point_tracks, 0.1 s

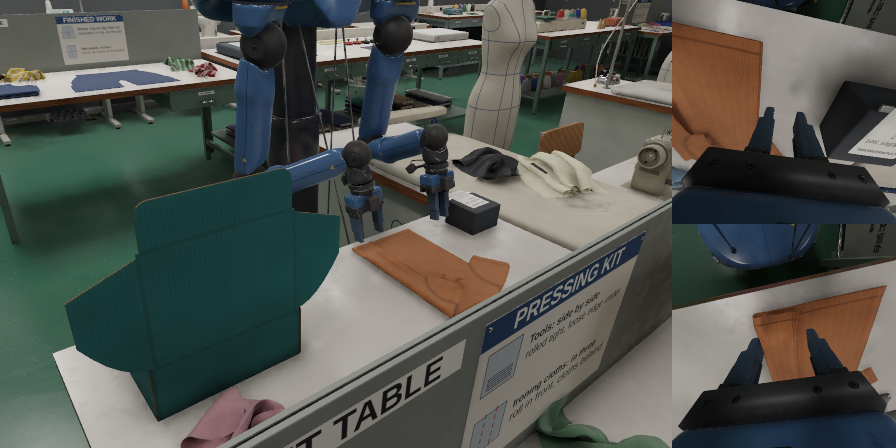R 90 22 1400, 17 89 43, 78 -39 49, 62. L 301 -29 1492, 11 95 28, 80 -25 55, 29. Base. Camera 724, 3 -89 -46
0: (361.6, 191.0, 1.348)
1: (356.6, 237.0, 1.380)
2: (378.9, 225.2, 1.420)
10: (435.7, 172.5, 1.459)
11: (443.9, 210.9, 1.505)
12: (432.4, 215.0, 1.479)
base: (0.000, 0.000, 0.000)

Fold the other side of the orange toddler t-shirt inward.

0: (373.7, 192.3, 1.335)
1: (369.3, 238.3, 1.367)
2: (389.4, 227.8, 1.404)
10: (433.5, 173.4, 1.460)
11: (441.3, 211.6, 1.508)
12: (429.8, 215.7, 1.482)
